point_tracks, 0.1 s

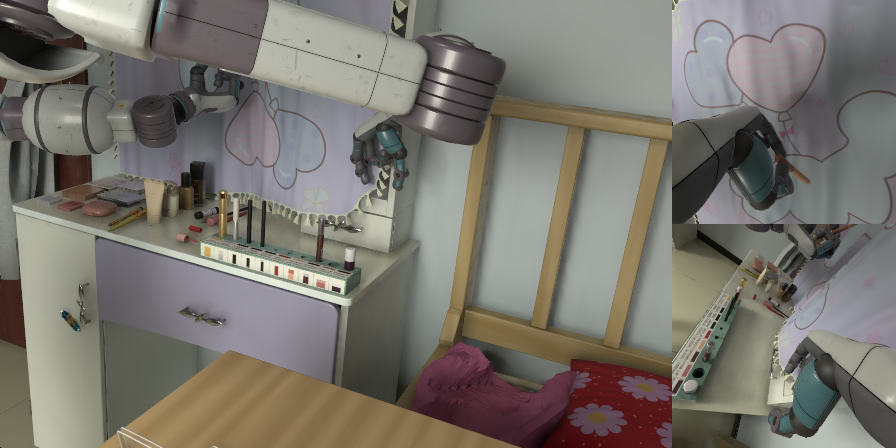R 92 -91 1402, 12 93 35, -70 -17 70, 44, tips 21 14 150, 21 102 151, 9 55 93. L -254 -369 1541, 15 -92 37, -80 -33 -50, 0, tips 24 -43 133, 28 -70 135, 9 -56 79. Base. Camera 551, 8 -94 -33
0: (374.1, 121.4, 1.360)
1: (391.6, 180.8, 1.379)
2: (368.3, 176.8, 1.424)
3: (0.021, 0.014, 0.150)
4: (0.021, 0.102, 0.151)
5: (0.009, 0.055, 0.093)
10: (211.2, 105.3, 1.497)
11: (218.6, 58.0, 1.536)
12: (226.4, 61.9, 1.546)
13: (0.024, -0.043, 0.133)
14: (0.028, -0.070, 0.135)
15: (0.009, -0.056, 0.079)
base: (0.000, 0.000, 0.000)

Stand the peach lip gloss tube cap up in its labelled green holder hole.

0: (374.1, 121.3, 1.360)
1: (391.5, 180.7, 1.379)
2: (368.4, 176.7, 1.424)
10: (220.0, 110.3, 1.480)
11: (222.7, 71.8, 1.549)
12: (230.9, 75.3, 1.556)
13: (0.025, -0.050, 0.129)
14: (0.029, -0.063, 0.132)
15: (0.009, -0.056, 0.078)
